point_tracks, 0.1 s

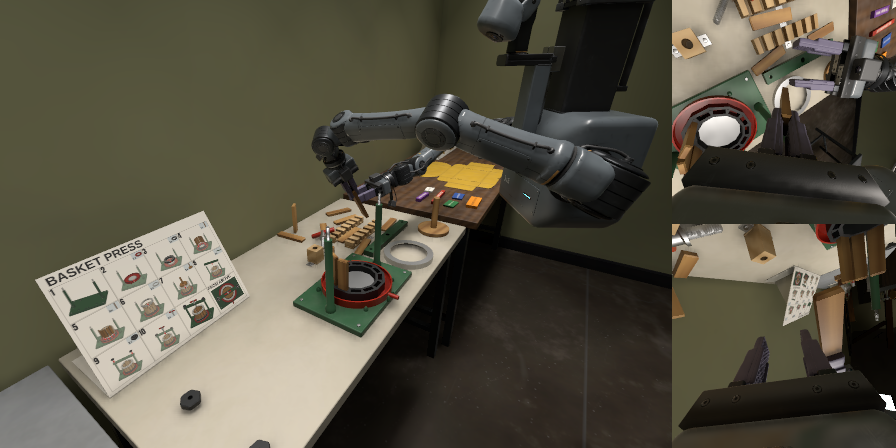R 70 -96 1202, -85 43 -29, 44 31 -84, 46. L 55 -105 1103, 42 65 64, 80 -60 8, 11. Base. Camera 664, -2 -90 -44
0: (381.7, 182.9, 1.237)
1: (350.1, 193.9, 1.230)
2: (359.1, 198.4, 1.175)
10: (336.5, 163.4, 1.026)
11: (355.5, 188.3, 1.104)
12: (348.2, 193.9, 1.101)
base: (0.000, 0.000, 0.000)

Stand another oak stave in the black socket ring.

0: (372.6, 184.6, 1.243)
1: (341.6, 197.4, 1.254)
2: (347.9, 201.9, 1.195)
10: (336.0, 166.6, 1.019)
11: (352.3, 194.5, 1.093)
12: (346.9, 197.4, 1.093)
